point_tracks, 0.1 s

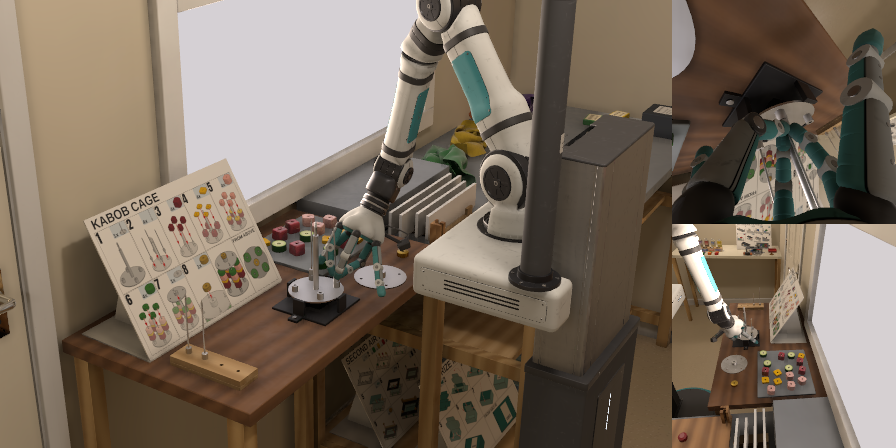R 8 105 2202, -46 89 -2, -63 -34 -70, 2, tips 0 -3 142, 102 -33 138, 8 10 147, -8 9 146, -100 -32 139. Base. Camera 1918, 0 -91 -41
0: (364.3, 222.1, 2.204)
1: (341.9, 273.5, 2.210)
2: (335.4, 270.4, 2.194)
3: (0.000, -0.003, 0.142)
4: (0.102, -0.033, 0.138)
5: (0.008, 0.010, 0.147)
6: (-0.008, 0.009, 0.146)
7: (-0.100, -0.032, 0.139)
base: (0.000, 0.000, 0.000)

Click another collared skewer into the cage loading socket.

0: (362.8, 220.5, 2.200)
1: (340.9, 272.2, 2.207)
2: (333.9, 268.8, 2.190)
3: (0.000, -0.004, 0.141)
4: (0.104, -0.033, 0.137)
5: (0.008, 0.011, 0.147)
6: (-0.008, 0.010, 0.146)
7: (-0.104, -0.033, 0.137)
